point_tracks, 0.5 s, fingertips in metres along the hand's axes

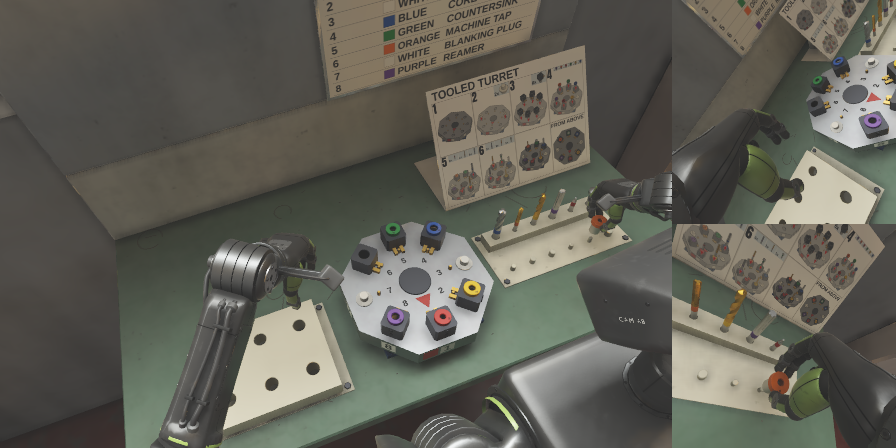R 578 -11 1019, 10 62 78, -8 -77 63, 24, tips 15 26 124, 24 65 125, 6 65 126, -10 40 59, -21 40 53. L -58 97 769, 10 62 78, -18 78 -60, 58, tips 15 -10 125, 24 -83 126, 6 -83 125, -10 -40 66, -21 -40 59. Base. Camera 929, -10 -62 -78
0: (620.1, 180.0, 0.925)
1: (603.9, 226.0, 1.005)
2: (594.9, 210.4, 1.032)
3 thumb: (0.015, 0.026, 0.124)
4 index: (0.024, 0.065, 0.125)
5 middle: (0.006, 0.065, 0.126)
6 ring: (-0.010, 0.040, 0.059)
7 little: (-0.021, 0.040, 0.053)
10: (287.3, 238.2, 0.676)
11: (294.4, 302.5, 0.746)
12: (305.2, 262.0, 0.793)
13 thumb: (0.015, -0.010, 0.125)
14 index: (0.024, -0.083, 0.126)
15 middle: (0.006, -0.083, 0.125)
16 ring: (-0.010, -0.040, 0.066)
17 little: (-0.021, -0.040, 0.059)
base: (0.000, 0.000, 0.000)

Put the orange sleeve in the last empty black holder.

0: (587.8, 166.4, 0.881)
1: (573.1, 212.6, 0.965)
2: (565.3, 202.4, 0.984)
3 thumb: (0.016, 0.036, 0.121)
4 index: (0.023, 0.059, 0.124)
5 middle: (0.006, 0.059, 0.123)
6 ring: (-0.010, 0.041, 0.057)
7 little: (-0.021, 0.041, 0.052)
10: (287.1, 238.2, 0.676)
11: (294.2, 302.4, 0.746)
12: (305.1, 262.0, 0.793)
14 index: (0.024, -0.084, 0.126)
15 middle: (0.006, -0.084, 0.125)
17 little: (-0.022, -0.040, 0.058)
